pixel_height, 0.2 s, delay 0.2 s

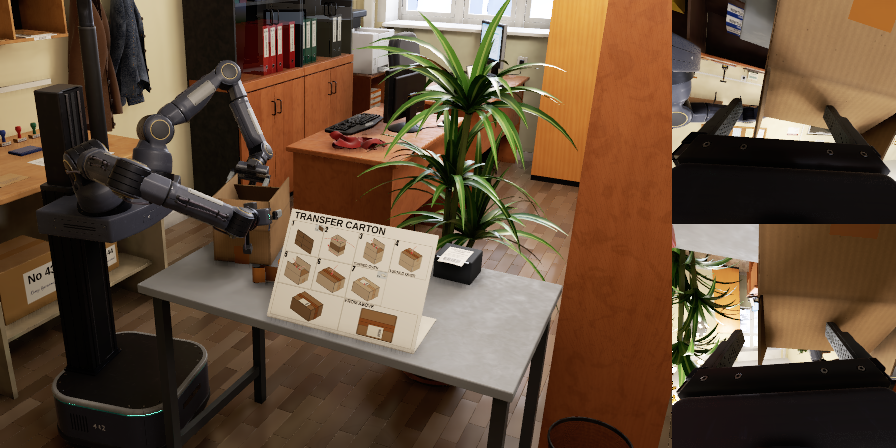R -221 764 1963, 16 27 95, -98 15 12, 110. L -300 763 2221, -15 27 -95, 98 14 -12, 110. Base. Camera 932, 1 37 93, 100 -2 0

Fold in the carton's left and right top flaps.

R259217155496495473499 L244190156504495527499 B500500500
